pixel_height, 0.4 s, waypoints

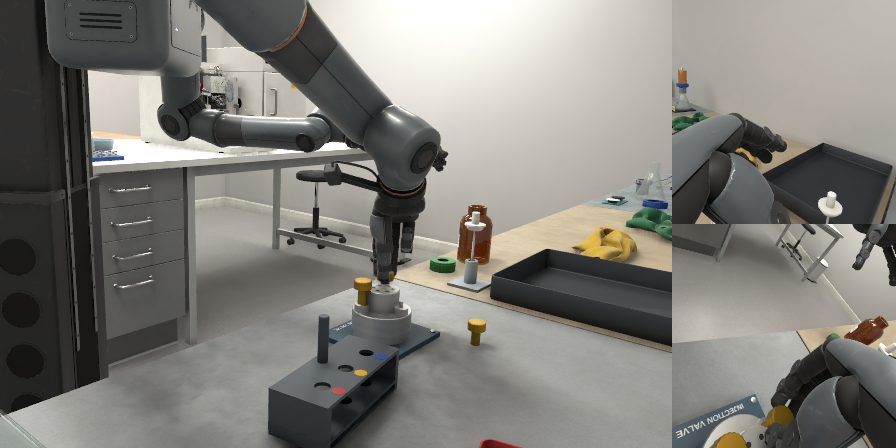R 81 243 810, 1 100 0, 10 0 100, 15, tips 17 32 123, 25 63 124, 6 64 124, -14 43 56. L 162 122 1130, 45 64 -62, -89 33 -32, 96, tips 17 13 122, 29 -106 123, 6 -107 125, -18 -107 121. Base. Camera 337, 1 21 98, 100 -4 0

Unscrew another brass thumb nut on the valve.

R384269094499403501486t504530487i499484494m500486494r500499500 L415165216
